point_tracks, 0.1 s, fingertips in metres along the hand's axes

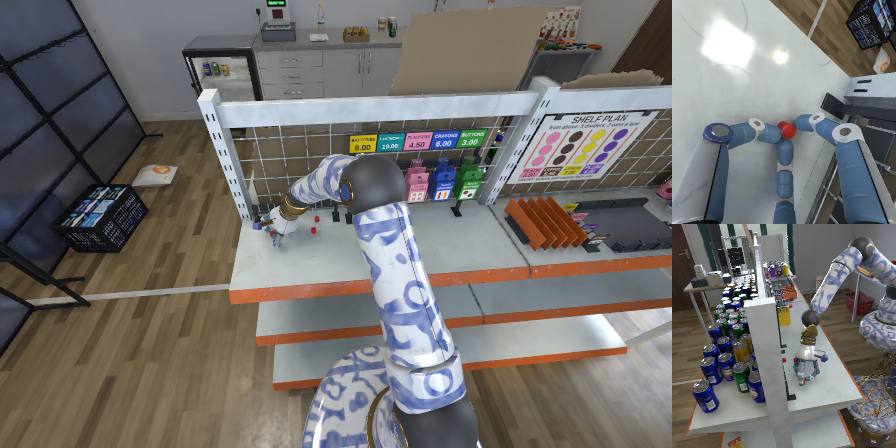R -202 32 886, -45 44 78, -4 -88 47, 14, tips 0 -12 133, 21 12 147, -7 5 130. Base. Camera 682, 0 -68 -73
0: (284.7, 216.1, 0.793)
1: (273.1, 237.4, 0.878)
2: (273.8, 228.2, 0.894)
3 thumb: (0.000, -0.012, 0.133)
4 index: (0.021, 0.012, 0.147)
5 middle: (-0.007, 0.005, 0.130)
base: (0.000, 0.000, 0.000)

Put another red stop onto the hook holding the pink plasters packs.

0: (284.8, 217.1, 0.796)
1: (273.2, 238.2, 0.882)
2: (274.0, 229.0, 0.898)
3 thumb: (0.000, -0.013, 0.132)
4 index: (0.022, 0.012, 0.147)
5 middle: (-0.007, 0.006, 0.130)
